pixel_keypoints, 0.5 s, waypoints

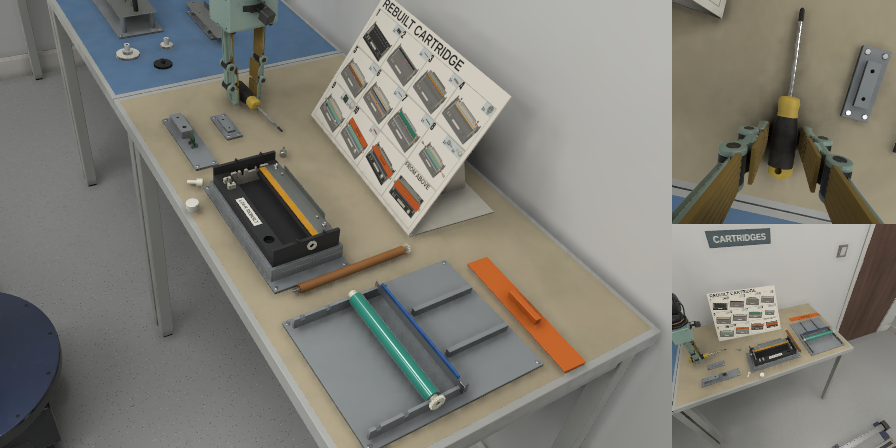R -204 -299 1518, -9 75 66, -80 34 -49, 42. Base. Camera 818, 8 -75 -66

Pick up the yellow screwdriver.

R408209488418280487398288491 B500499500
